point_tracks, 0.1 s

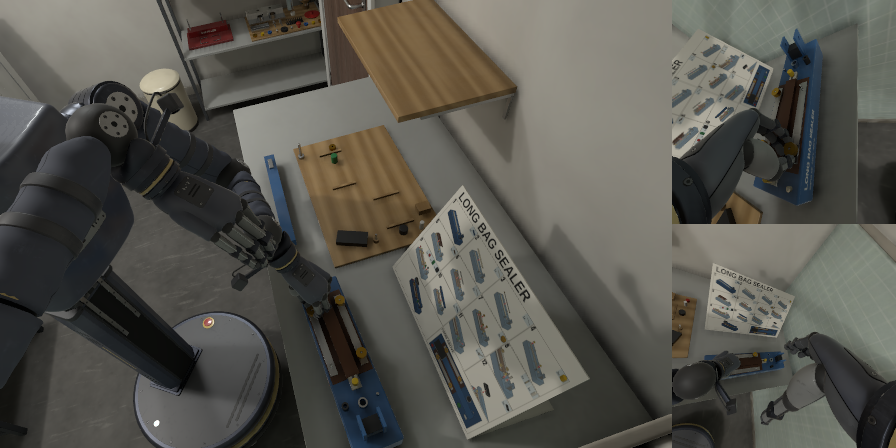R -153 22 614, 8 59 80, 95 20 -24, 96, tips 15 -12 123, 21 106 124, 4 106 125, -13 107 122, -28 104 102. L -53 188 918, 8 59 81, -81 -43 39, 9, tips 14 -33 124, 23 -62 126, 5 -51 122, -10 -43 56, -22 -42 51. Camera 931, -8 -59 -80
0: (207.6, 184.1, 0.518)
1: (200.3, 229.7, 0.628)
2: (268.9, 245.4, 0.601)
3: (0.015, -0.012, 0.123)
4: (0.021, 0.106, 0.124)
5: (0.004, 0.106, 0.125)
6: (-0.013, 0.107, 0.122)
7: (-0.028, 0.104, 0.102)
10: (304.2, 281.6, 0.821)
11: (306.7, 303.3, 0.923)
12: (316.8, 309.9, 0.912)
13: (0.014, -0.033, 0.124)
14: (0.023, -0.062, 0.126)
15: (0.005, -0.051, 0.122)
16: (-0.010, -0.043, 0.056)
17: (-0.022, -0.042, 0.051)

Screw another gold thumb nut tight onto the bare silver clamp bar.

0: (207.7, 184.7, 0.518)
1: (200.4, 230.2, 0.628)
2: (269.0, 246.0, 0.600)
10: (304.3, 282.2, 0.819)
11: (308.3, 305.0, 0.920)
12: (315.2, 309.7, 0.912)
13: (0.017, -0.065, 0.108)
14: (0.020, -0.038, 0.116)
15: (0.005, -0.050, 0.121)
16: (-0.011, -0.043, 0.055)
17: (-0.021, -0.041, 0.051)
